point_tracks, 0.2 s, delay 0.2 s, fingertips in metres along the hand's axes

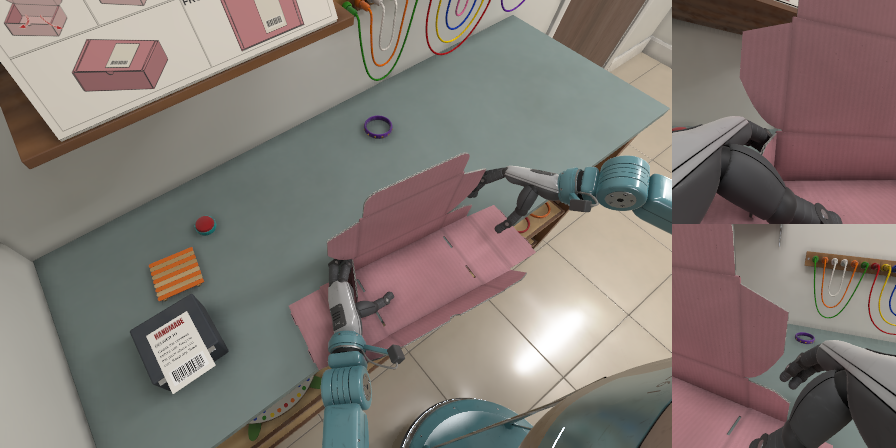R 301 -29 778, -53 60 60, -46 -79 39, 73, tips 16 3 125, 21 91 126, 4 91 125. L 59 110 781, 49 -33 81, 60 80 -4, 92, tips 35 6 123, 21 -101 125, 4 -101 125. Base. Camera 1547, -2 -52 -86
0: (536.7, 166.5, 0.706)
1: (501.1, 226.8, 0.760)
2: (472.2, 190.4, 0.796)
3 thumb: (0.016, 0.003, 0.125)
4 index: (0.021, 0.091, 0.126)
5 middle: (0.004, 0.091, 0.125)
10: (335.3, 308.5, 0.684)
11: (381.7, 300.7, 0.779)
12: (347.6, 255.5, 0.783)
13 thumb: (0.035, 0.006, 0.123)
14 index: (0.021, -0.101, 0.125)
15 middle: (0.004, -0.101, 0.125)
base: (0.000, 0.000, 0.000)

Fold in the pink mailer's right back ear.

0: (521.9, 170.2, 0.733)
1: (487.7, 227.4, 0.790)
2: (461.1, 191.5, 0.825)
5 middle: (0.004, 0.090, 0.125)
10: (338.9, 311.9, 0.697)
11: (380.8, 303.4, 0.796)
12: (349.7, 260.2, 0.797)
13 thumb: (0.006, 0.003, 0.123)
14 index: (0.022, -0.098, 0.126)
